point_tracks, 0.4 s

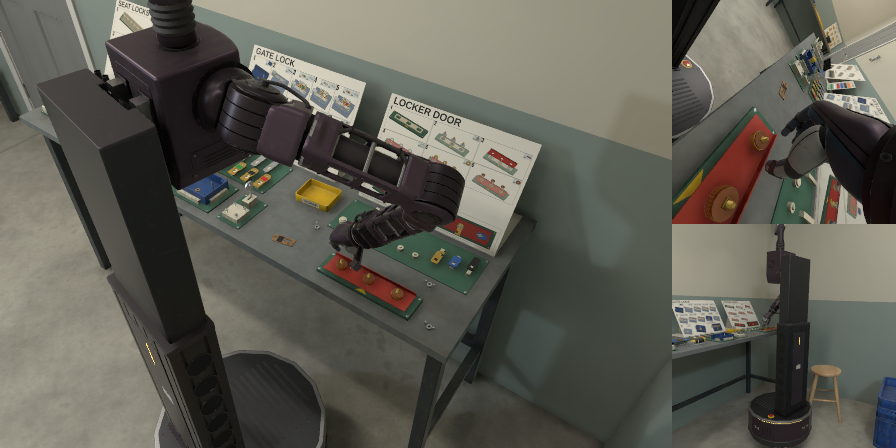R 26 70 1297, 16 52 84, -81 -42 41, 26, tips 12 13 104, 12 65 105, 6 37 62, -8 34 55, -18 33 50. Base. Camera 1803, 0 -73 -68
0: (338.0, 226.5, 1.196)
1: (353.3, 256.3, 1.288)
2: (338.0, 247.9, 1.306)
3: (0.012, 0.013, 0.104)
4: (0.012, 0.065, 0.105)
5: (0.006, 0.037, 0.062)
6: (-0.008, 0.034, 0.055)
7: (-0.018, 0.033, 0.050)
base: (0.000, 0.000, 0.000)

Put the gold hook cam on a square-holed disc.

0: (364.8, 208.0, 1.205)
1: (371.6, 248.2, 1.281)
2: (355.8, 240.2, 1.300)
3: (0.012, 0.012, 0.104)
4: (0.012, 0.066, 0.105)
6: (-0.008, 0.034, 0.056)
